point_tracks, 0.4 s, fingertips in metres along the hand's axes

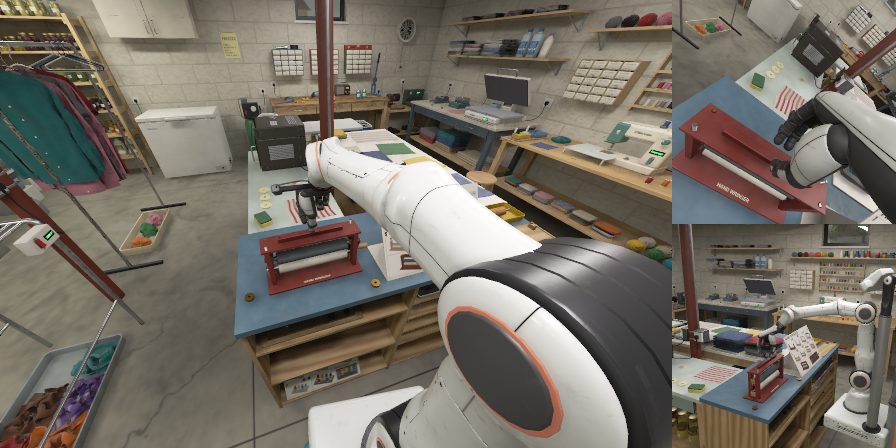R -85 -6 721, -1 78 63, -34 -59 73, 26, tips 21 43 177, 34 90 178, 9 91 178, -14 57 94, -31 56 84. Base. Camera 676, 0 -79 -62
0: (305.8, 188.7, 0.646)
1: (310.5, 225.5, 0.704)
2: (306.9, 217.1, 0.738)
3 thumb: (0.021, 0.043, 0.177)
4 index: (0.034, 0.090, 0.178)
5 middle: (0.009, 0.091, 0.178)
6 ring: (-0.014, 0.057, 0.094)
7 little: (-0.031, 0.056, 0.084)
base: (0.000, 0.000, 0.000)

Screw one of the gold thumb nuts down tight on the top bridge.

0: (305.5, 186.2, 0.642)
1: (310.4, 223.5, 0.700)
2: (306.6, 215.1, 0.734)
3 thumb: (0.021, 0.042, 0.177)
7 little: (-0.030, 0.056, 0.084)
